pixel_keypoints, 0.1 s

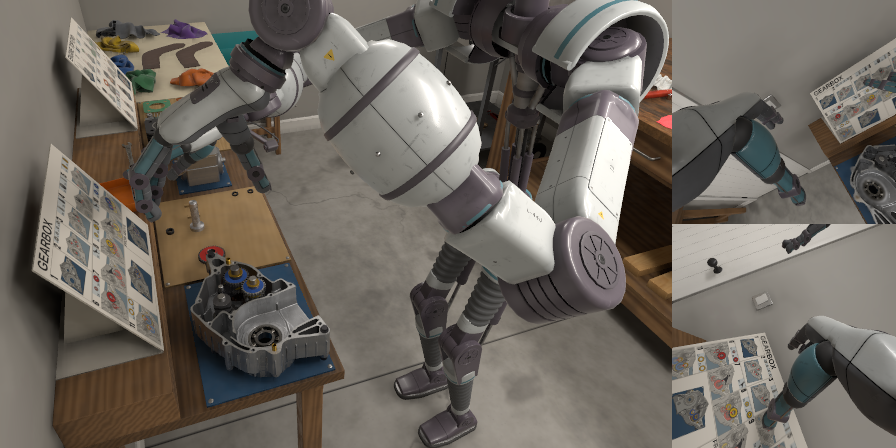R -342 -97 949, -77 61 21, -20 9 -98, 85, tips 21 -14 152, 21 129 153, 8 54 93. L -167 -43 660, -3 79 62, 94 -19 29, 119, tips 22 14 152, 30 -130 154, 6 -130 154. Base. Camera 895, 3 -79 -61

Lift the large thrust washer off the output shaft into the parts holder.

R366370504352441516312441527t500500500m500500500 L359322500 B500500500
